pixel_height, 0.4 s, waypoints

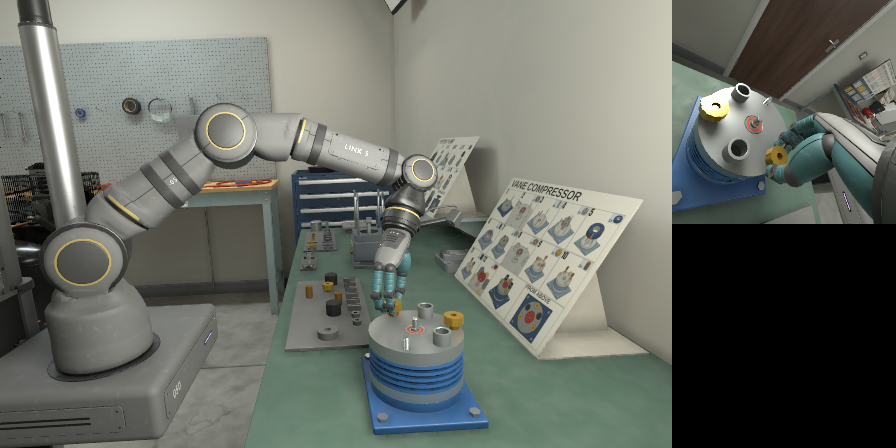R 79 248 580, 0 100 0, -59 0 -81, 22, tips 12 21 104, 20 56 105, 5 55 105. Base. Camera 368, -1 20 98, 100 4 0

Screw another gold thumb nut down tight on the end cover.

R393302120500468500506t500496500i500503500m500503500 B500500500
